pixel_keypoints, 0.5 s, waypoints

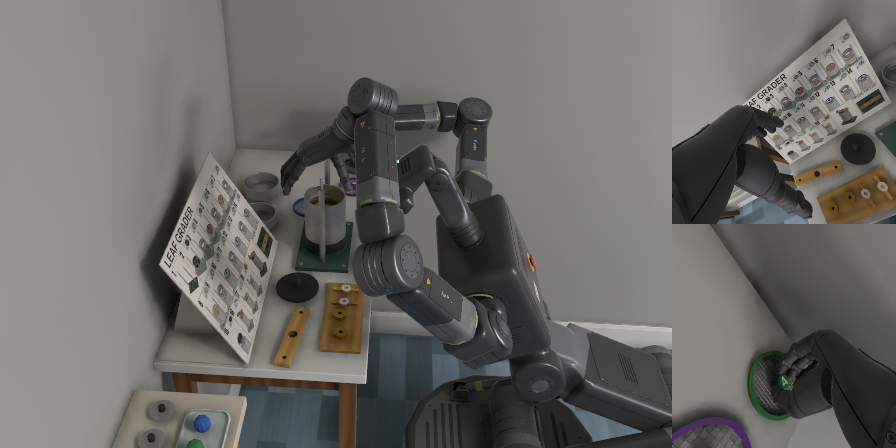R 61 -183 2147, 12 79 61, -24 -57 79, 12, tips 16 35 123, 21 62 124, 4 62 125, -13 59 122, -28 61 110. L -35 -78 1438, 0 81 59, 100 4 -7, 96, tips 15 12 123, 21 -106 124, 4 -106 125, -13 -107 122, -28 -104 102. Base. Camera 1132, 0 -81 -59

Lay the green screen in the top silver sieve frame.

R515334469521390473519386469t500506498i500495499m501496499r500500500l500499500 L480361500510442500453439500 B500500500
